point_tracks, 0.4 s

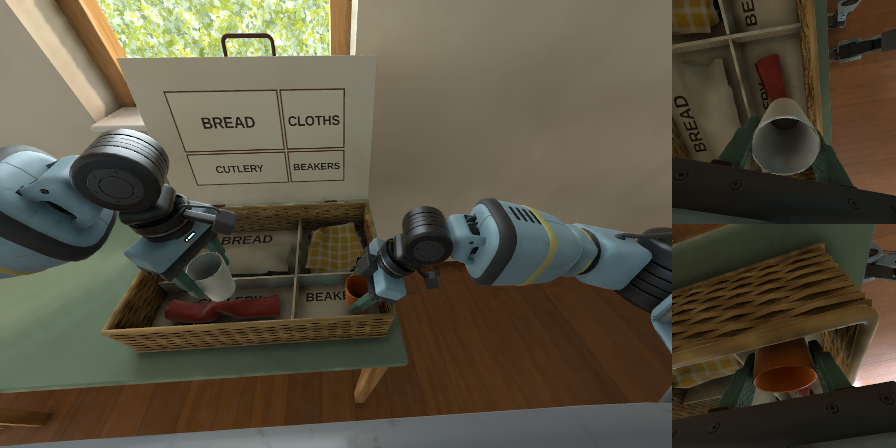R 43 146 483, -47 62 63, 1 72 -70, 56. L -223 89 394, 4 71 70, -32 67 -67, 56. Base. Head -3 46. Camera 532, 0 -70 -72
0: (389.6, 262.5, 0.408)
1: (353.6, 275.3, 0.510)
2: (356.1, 308.1, 0.457)
10: (170.4, 225.4, 0.310)
11: (192.3, 292.7, 0.368)
12: (222.5, 256.8, 0.419)
base: (0.000, 0.000, 0.000)
head: (-0.051, 0.797)

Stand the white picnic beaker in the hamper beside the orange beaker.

0: (388.9, 265.2, 0.413)
1: (353.4, 277.8, 0.514)
2: (355.8, 309.3, 0.463)
10: (170.3, 225.4, 0.310)
11: (192.8, 292.1, 0.369)
12: (222.0, 257.4, 0.418)
head: (-0.050, 0.795)
